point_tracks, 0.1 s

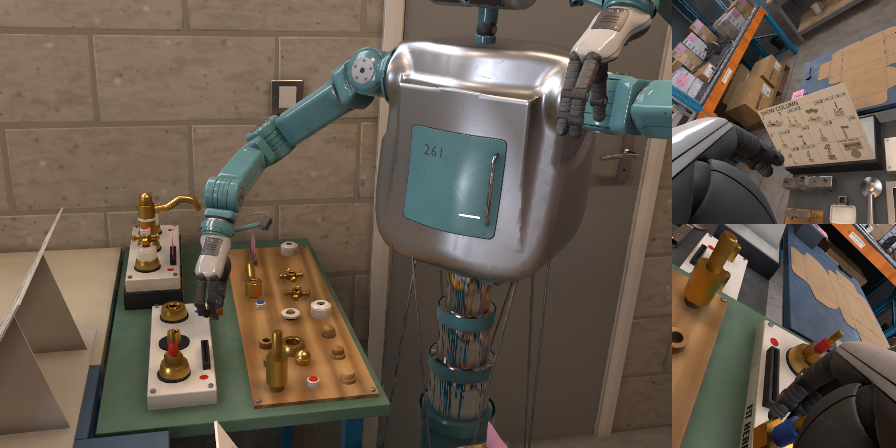R -233 161 1362, -3 94 35, -22 33 -92, 23, tips 15 27 124, 21 65 125, 4 65 125. L 311 -131 883, -3 94 34, 61 -25 75, 96, tips 15 12 123, 21 -106 124, 4 -106 125. Base. Camera 696, 3 -94 -34
0: (212.5, 249.0, 1.320)
1: (218.6, 301.5, 1.382)
2: (210.2, 311.4, 1.342)
3: (0.015, 0.027, 0.124)
4: (0.021, 0.065, 0.125)
5: (0.004, 0.065, 0.125)
10: (598.5, 18.9, 0.842)
11: (598.5, 112.1, 0.927)
12: (566.8, 125.3, 0.839)
13: (0.015, 0.012, 0.123)
14: (0.021, -0.106, 0.124)
15: (0.004, -0.106, 0.125)
base: (0.000, 0.000, 0.000)

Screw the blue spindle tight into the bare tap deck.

0: (188.6, 237.0, 1.347)
1: (192.3, 290.5, 1.402)
2: (189.8, 296.9, 1.375)
3: (0.017, 0.045, 0.119)
4: (0.020, 0.053, 0.121)
5: (0.004, 0.059, 0.123)
10: (598.3, 19.0, 0.842)
11: (598.5, 112.2, 0.927)
12: (566.8, 125.4, 0.839)
